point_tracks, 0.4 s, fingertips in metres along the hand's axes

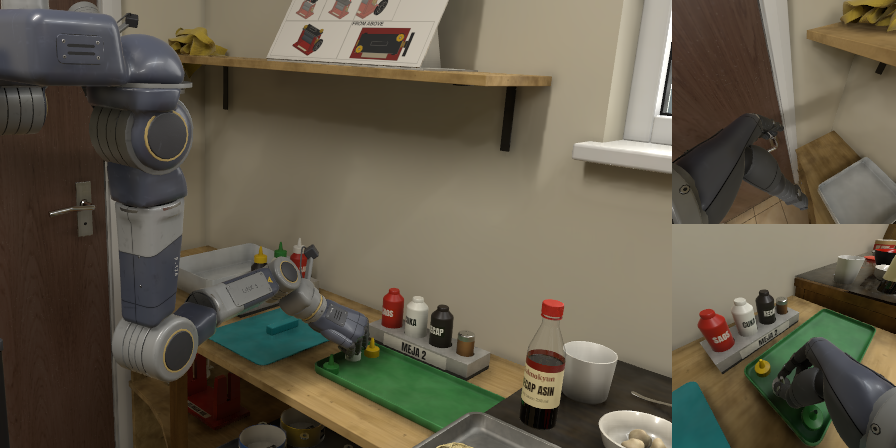R 34 240 1321, 14 66 74, 95 12 -29, 0, tips 15 38 124, 16 56 125, 6 44 68, -10 40 60, -21 40 54. L -501 -279 1554, 33 79 51, 63 22 -75, 96, tips 15 12 123, 21 -106 124, 4 -106 125, -13 -107 122, -28 -104 102. Base. Camera 602, 5 -97 -25
0: (344.3, 309.2, 1.232)
1: (347.5, 342.5, 1.323)
2: (357.1, 344.2, 1.318)
3 thumb: (0.015, 0.038, 0.124)
4 index: (0.016, 0.056, 0.125)
5 middle: (0.006, 0.044, 0.068)
6 ring: (-0.010, 0.040, 0.060)
7 little: (-0.021, 0.040, 0.054)
10: (94.7, 56.8, 1.493)
11: (131.1, 106.1, 1.511)
12: (111.8, 101.8, 1.598)
13 thumb: (0.015, 0.012, 0.123)
14 index: (0.021, -0.106, 0.124)
15 middle: (0.004, -0.106, 0.125)
16 ring: (-0.013, -0.107, 0.122)
17 little: (-0.028, -0.104, 0.102)
base: (0.000, 0.000, 0.000)

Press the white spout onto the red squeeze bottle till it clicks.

0: (354.0, 267.6, 1.240)
1: (357.8, 303.7, 1.330)
2: (367.3, 305.3, 1.324)
3 thumb: (0.016, 0.043, 0.122)
4 index: (0.017, 0.050, 0.123)
5 middle: (0.006, 0.045, 0.064)
6 ring: (-0.010, 0.041, 0.058)
7 little: (-0.021, 0.041, 0.052)
10: (94.6, 56.8, 1.492)
11: (131.0, 106.1, 1.511)
12: (111.7, 101.8, 1.597)
